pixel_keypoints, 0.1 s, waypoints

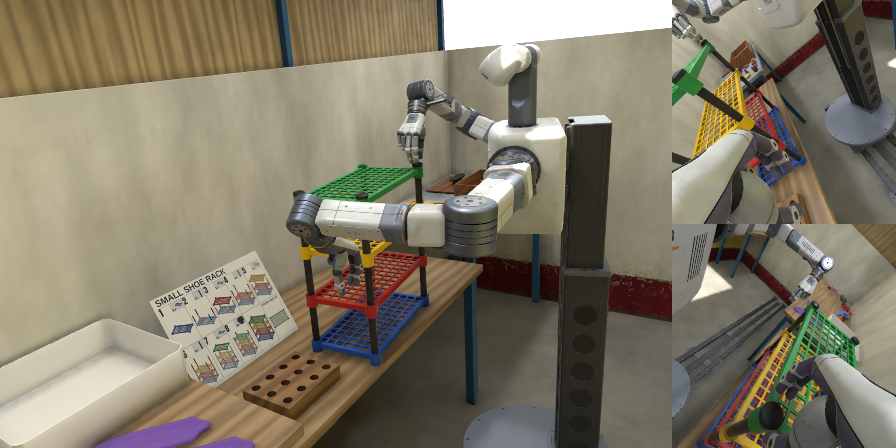R 261 -215 1672, 10 95 30, -47 31 -83, 44, tips 15 18 125, 24 76 126, 7 77 126, -10 40 66, -21 39 60. L 27 138 1184, 9 95 30, -52 31 -79, 34, tips 15 -22 124, 24 -71 125, 6 -71 125, -10 -41 66, -21 -39 59. Base. Camera 848, -10 -95 -30

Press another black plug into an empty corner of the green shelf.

R578350502583403499577409504t500500500i500499499m500499500r500500500l500500500 L506515501t500500500m500499500r499501500l500500500 B500500500
